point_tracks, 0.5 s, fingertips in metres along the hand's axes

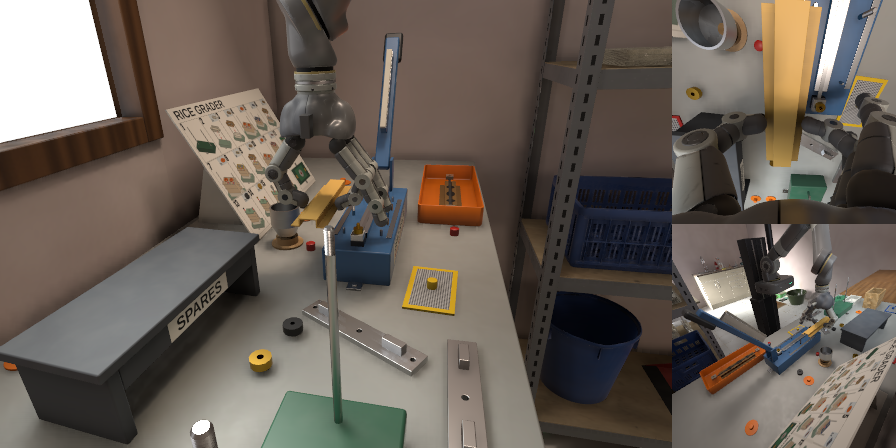R -23 -30 662, 3 92 39, 97 6 -22, 43, tips 0 -34 158, 30 100 174, 0 33 161, -30 100 174. Base. Camera 356, -4 -92 -39
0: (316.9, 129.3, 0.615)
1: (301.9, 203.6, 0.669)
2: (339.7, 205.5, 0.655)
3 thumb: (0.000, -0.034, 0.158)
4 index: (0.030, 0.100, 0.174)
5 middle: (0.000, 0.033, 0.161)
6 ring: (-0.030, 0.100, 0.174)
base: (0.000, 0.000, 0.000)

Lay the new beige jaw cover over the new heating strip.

0: (363.4, 125.9, 0.697)
1: (351.3, 192.6, 0.749)
2: (377.6, 193.6, 0.738)
3 thumb: (0.000, -0.030, 0.157)
5 middle: (0.000, 0.027, 0.159)
